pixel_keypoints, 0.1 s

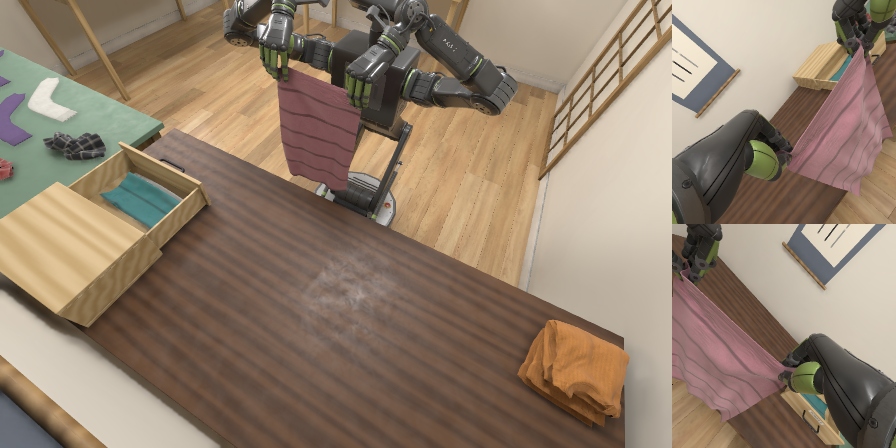R -145 -413 830, -9 68 72, -18 70 -69, 0, tips 12 50 123, 23 52 126, 2 54 127, -12 47 121, -28 49 110. L 47 -319 779, -18 64 75, 76 -39 51, 0, tips 14 -41 121, 21 -47 125, 4 -45 125, -13 -46 122, -27 -48 109. Base. Camera 886, 5 -56 -83

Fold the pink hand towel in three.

R449209528452280527450283528t509535477i495475487m503484492l500500500 L529250530522319528516321529t507469483i496522487m501510494r500499500l500499500 B500500500
